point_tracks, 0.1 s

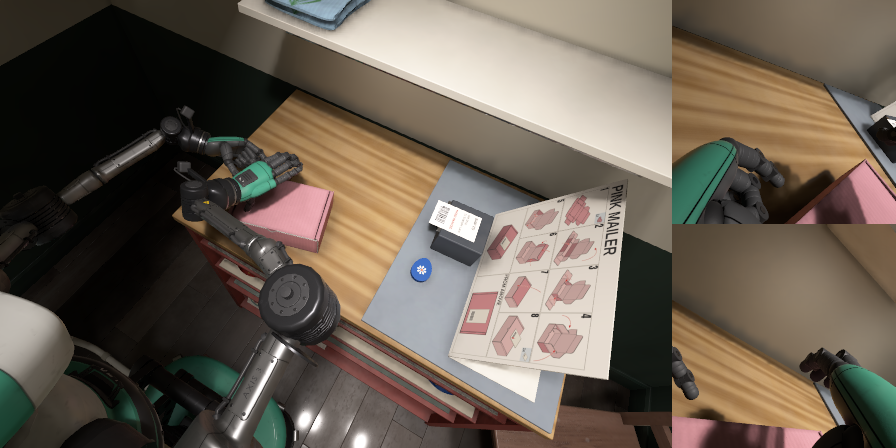R -157 -96 842, 28 18 94, 68 -73 -7, 96, tips 15 -36 106, 21 130 107, 4 130 108, -12 130 104, -31 124 84. L -216 -140 898, 62 78 -1, -66 52 -54, 49, tips 16 -3 124, 15 -91 125, 6 -44 74, -10 -40 66, -22 -39 60. Base. Camera 1640, 6 -50 -87
0: (245.8, 168.2, 0.729)
1: (255.9, 201.3, 0.846)
2: (287.5, 166.8, 0.838)
3: (0.015, -0.036, 0.106)
4: (0.021, 0.130, 0.107)
5: (0.004, 0.130, 0.108)
6: (-0.012, 0.130, 0.104)
7: (-0.031, 0.124, 0.084)
10: (224.9, 134.3, 0.899)
11: (242.6, 175.7, 0.880)
12: (263.4, 164.2, 0.917)
13: (0.016, -0.003, 0.124)
14: (0.015, -0.091, 0.125)
15: (0.006, -0.044, 0.074)
16: (-0.010, -0.040, 0.066)
17: (-0.022, -0.039, 0.060)
base: (0.000, 0.000, 0.000)

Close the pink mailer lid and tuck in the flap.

0: (243.9, 161.1, 0.711)
1: (255.2, 195.2, 0.829)
2: (287.3, 159.9, 0.819)
3: (0.021, -0.036, 0.107)
10: (223.2, 131.8, 0.889)
11: (241.7, 173.3, 0.870)
12: (262.1, 162.0, 0.907)
13: (0.008, -0.006, 0.124)
14: (0.015, -0.094, 0.125)
16: (-0.010, -0.040, 0.065)
